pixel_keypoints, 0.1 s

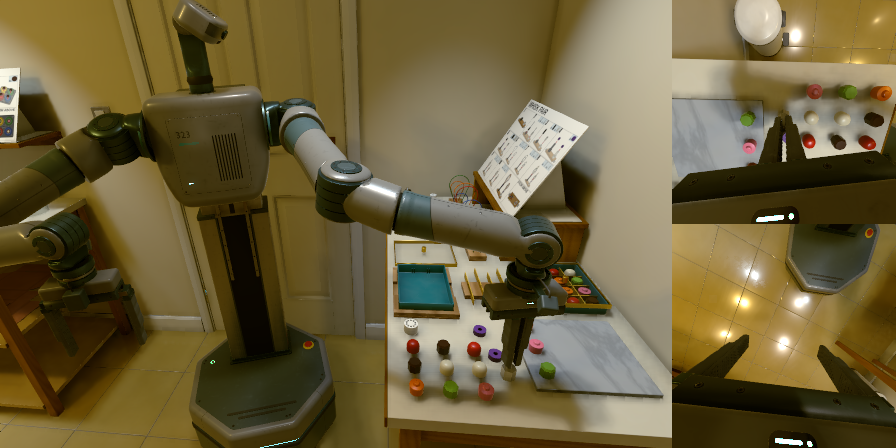R -485 252 801, 6 89 45, 98 -14 14, 128. L 342 260 736, 6 89 45, -100 7 -2, 7. Base. Camera 635, -6 -89 -45

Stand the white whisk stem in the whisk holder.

R252608500235685500309666500 L685611489669687490680685490 B500500500
